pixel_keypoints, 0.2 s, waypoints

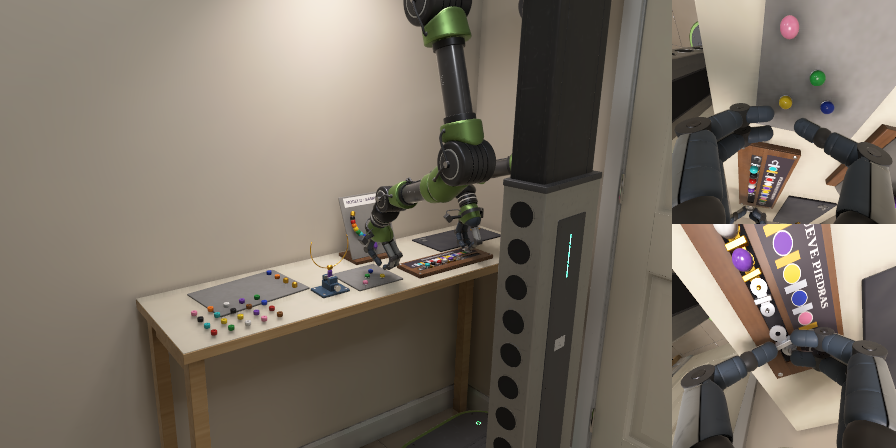R 426 80 1974, 4 94 33, -30 -30 90, 12, tips 0 -15 129, 12 15 131, -12 13 130. L 142 128 1821, 14 93 33, -65 -16 74, 19, tips 0 19 130, 12 -18 130, -12 -18 130. Base. Camera 1487, -1 -96 -29

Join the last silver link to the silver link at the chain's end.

R633486498633540499630537495t500502499i500497498m500500500 L542506500543560498550565502t500500500i500500500m500500500 B500500500
